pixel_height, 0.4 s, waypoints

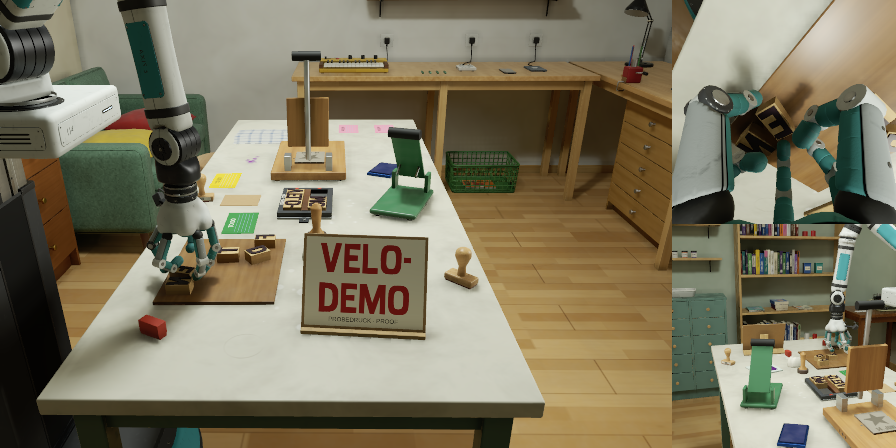R -286 525 974, 0 100 0, 98 0 -21, 49, tips 0 -53 147, 25 -8 109, 13 18 147, -14 18 146, -25 -8 108. Base. Camera 558, 0 40 91, 100 0 0

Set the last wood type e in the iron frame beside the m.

R189268033500500500473t500510500i500501500m495493499r505494500l500500500 B500500500
